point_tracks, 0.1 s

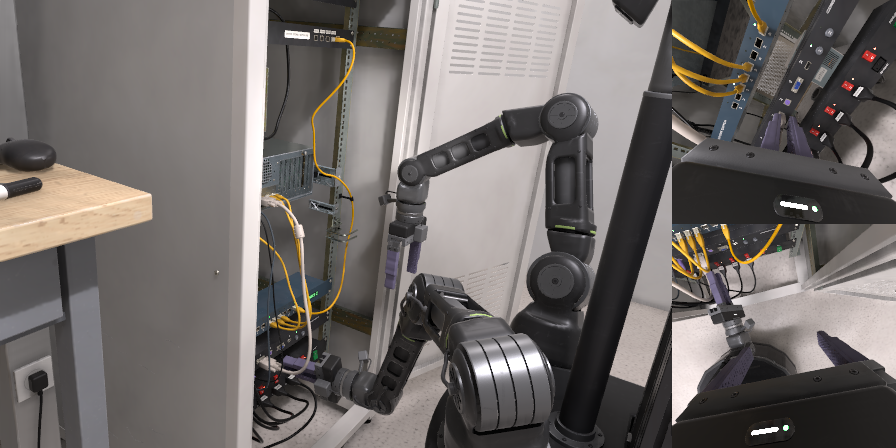R 160 125 1312, -8 94 32, 54 -23 81, 110. L -117 349 1332, -87 -14 47, 11 87 48, 13. Camera 1111, 8 -94 -33
0: (406.6, 228.1, 1.273)
1: (388.2, 282.7, 1.259)
2: (411.7, 266.4, 1.364)
10: (329.6, 377.2, 1.276)
11: (288.7, 368.7, 1.340)
12: (286.7, 358.8, 1.324)

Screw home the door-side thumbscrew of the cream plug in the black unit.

0: (406.6, 228.1, 1.273)
1: (388.2, 282.7, 1.259)
2: (411.7, 266.3, 1.364)
10: (327.2, 375.9, 1.276)
11: (287.6, 365.4, 1.344)
12: (283.2, 359.0, 1.321)
